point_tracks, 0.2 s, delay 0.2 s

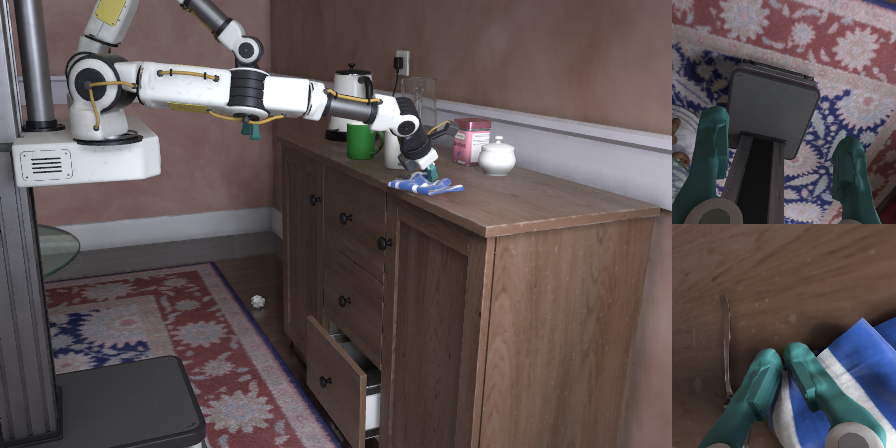R 212 -113 1437, 40 54 74, 49 55 -67, 2. L -208 -223 1548, -1 96 28, 39 26 -88, 72. Camera 1109, 1 -96 -28
0: (412.4, 139.0, 1.349)
1: (425.9, 170.4, 1.445)
2: (431.7, 175.4, 1.430)
10: (248.5, 81.0, 1.515)
11: (255.0, 133.9, 1.507)
12: (244.8, 129.0, 1.589)

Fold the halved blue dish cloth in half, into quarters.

0: (411.2, 138.0, 1.351)
1: (420.9, 166.1, 1.457)
2: (434.5, 177.7, 1.422)
